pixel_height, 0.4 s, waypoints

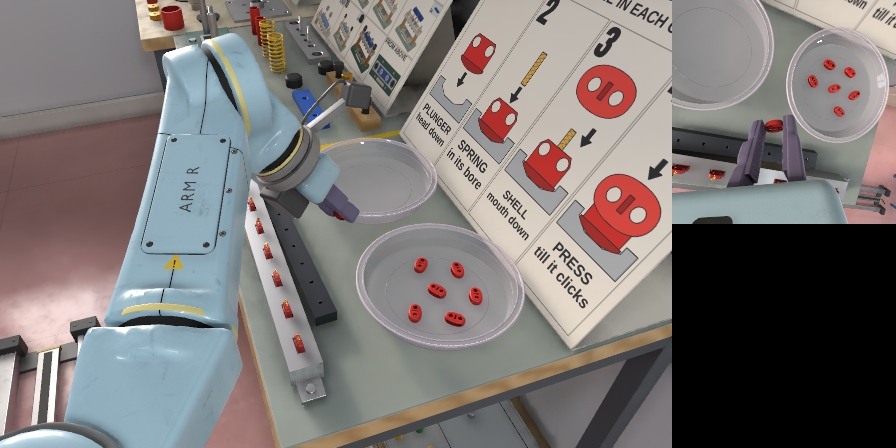R 2 368 442, 54 82 19, 67 -29 -68, 21. Base. Camera 445, -1 66 75, 100 2 0

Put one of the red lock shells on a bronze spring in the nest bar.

R281173086530517464496 B500500500
